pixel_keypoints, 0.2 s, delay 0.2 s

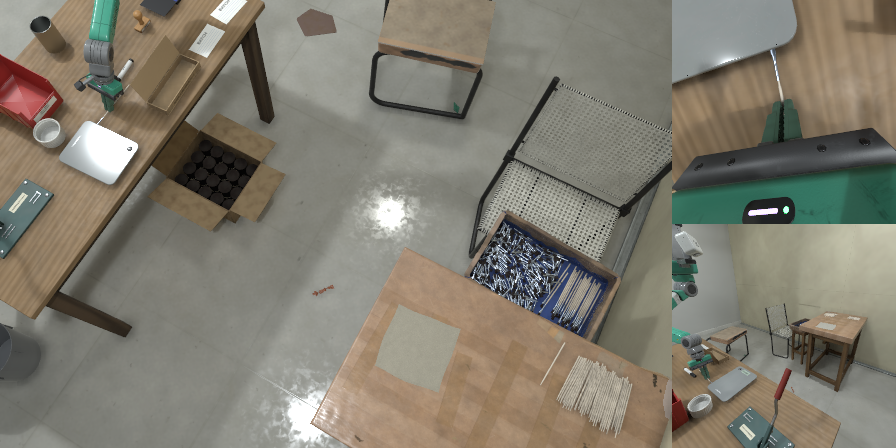R -777 -400 1901, -18 59 78, -86 -48 16, 4. Base. Camera 1867, 0 -34 -94

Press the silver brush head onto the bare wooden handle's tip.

R268285500275328500272325499 B500500500
